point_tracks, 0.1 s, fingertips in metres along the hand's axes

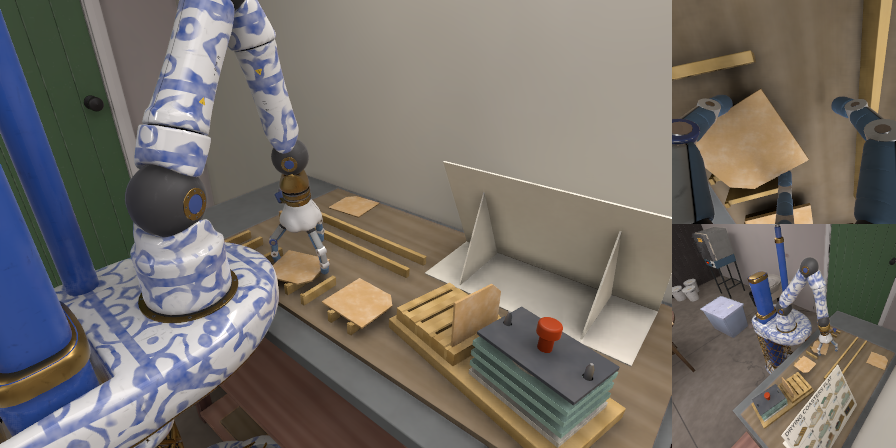R -67 69 1007, 10 81 58, 99 -13 1, 120, tips 0 -69 146, 56 33 147, -60 36 146. Base. Camera 1360, -4 -88 -47
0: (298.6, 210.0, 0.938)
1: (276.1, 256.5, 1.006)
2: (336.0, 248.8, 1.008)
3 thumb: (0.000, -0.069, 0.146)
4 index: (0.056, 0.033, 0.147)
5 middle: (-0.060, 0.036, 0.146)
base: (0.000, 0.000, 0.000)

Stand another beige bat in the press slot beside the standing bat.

0: (298.4, 210.0, 0.937)
1: (278.9, 256.1, 1.006)
2: (332.9, 249.2, 1.008)
3 thumb: (0.000, -0.068, 0.148)
4 index: (0.053, 0.031, 0.149)
5 middle: (-0.051, 0.028, 0.149)
